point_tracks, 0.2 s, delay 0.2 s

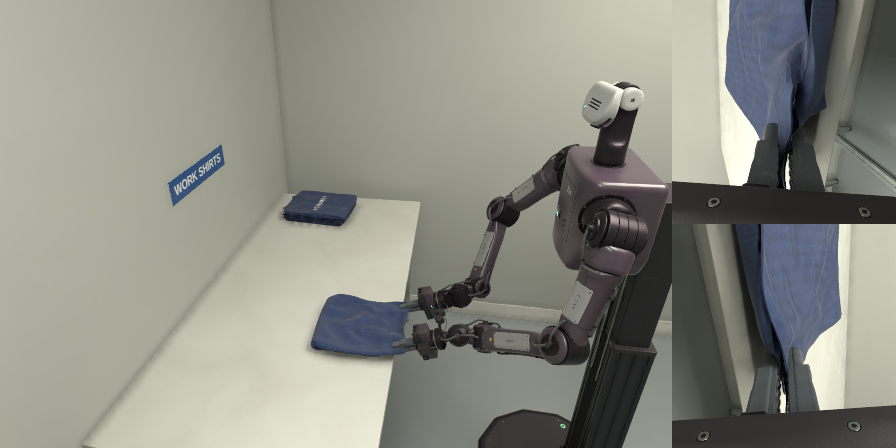R 247 306 1701, -88 27 38, -41 -84 -35, 6. L 199 401 1526, -88 28 38, 41 84 35, 8. Base. Camera 1909, -4 -88 -47
0: (434.6, 300.2, 1.655)
1: (404.0, 309.9, 1.705)
2: (401.5, 304.4, 1.696)
10: (431.4, 339.2, 1.480)
11: (397.6, 349.1, 1.530)
12: (394.5, 342.7, 1.521)
base: (0.000, 0.000, 0.000)

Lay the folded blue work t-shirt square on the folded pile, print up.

0: (432.4, 293.2, 1.644)
1: (401.9, 303.4, 1.695)
2: (399.5, 298.4, 1.687)
10: (429.4, 332.1, 1.468)
11: (395.6, 342.5, 1.519)
12: (392.6, 336.7, 1.510)
